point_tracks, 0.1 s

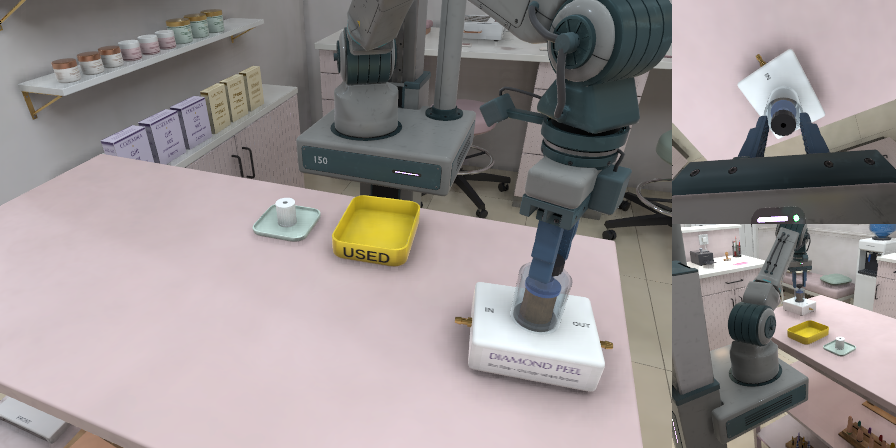R 228 37 498, 4 84 54, 67 -42 61, 39. Base. Camera 445, -4 -84 -54
0: (576.2, 153.5, 0.434)
1: (538.3, 271.1, 0.480)
2: (559.8, 245.2, 0.516)
base: (0.000, 0.000, 0.000)

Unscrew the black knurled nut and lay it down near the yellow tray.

0: (575.3, 153.5, 0.434)
1: (545.0, 262.0, 0.493)
2: (552.3, 253.2, 0.505)
